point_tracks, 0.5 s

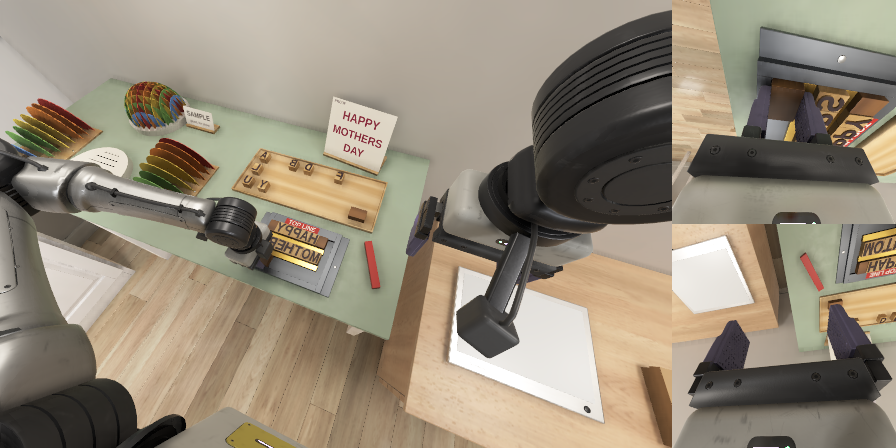R 146 34 264, 0 47 88, -93 -31 17, 94. L -191 80 564, -1 47 88, 35 -82 45, 31. Camera 567, 0 -47 -88
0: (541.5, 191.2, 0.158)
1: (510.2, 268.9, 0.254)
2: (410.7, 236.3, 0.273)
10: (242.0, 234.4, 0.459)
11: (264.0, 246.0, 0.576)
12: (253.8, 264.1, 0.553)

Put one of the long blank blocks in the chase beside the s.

0: (540.8, 191.2, 0.158)
1: (509.8, 268.8, 0.255)
2: (410.4, 236.2, 0.274)
10: (240.3, 234.2, 0.461)
11: (264.4, 243.2, 0.581)
12: (251.3, 266.5, 0.552)
